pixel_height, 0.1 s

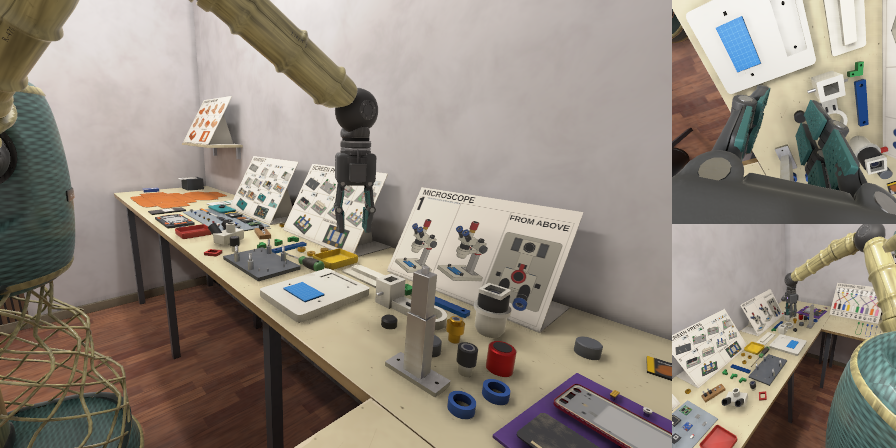R 42 187 744, 1 100 0, 100 -1 8, 44. Base. Camera 393, 0 25 97, 100 -2 0

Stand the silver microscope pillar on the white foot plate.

R368219224500519500500 B500500500
